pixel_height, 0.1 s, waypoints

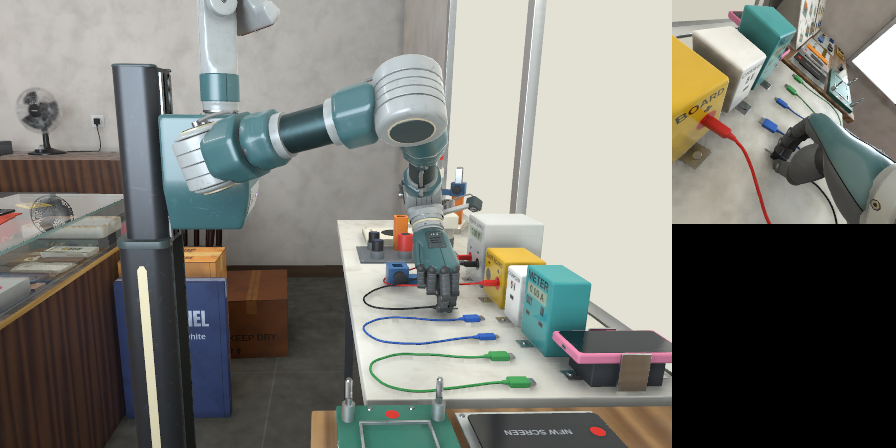R 202 342 837, 4 100 1, 9 0 -100, 5, tips 16 35 125, 23 56 126, 6 54 125, -10 43 56, -22 42 51. Base. Camera 358, 0 22 97, 100 -1 0

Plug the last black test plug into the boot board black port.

R442303016500501500495t506526490i498486494m499489494r501500500l500500500 B500500500
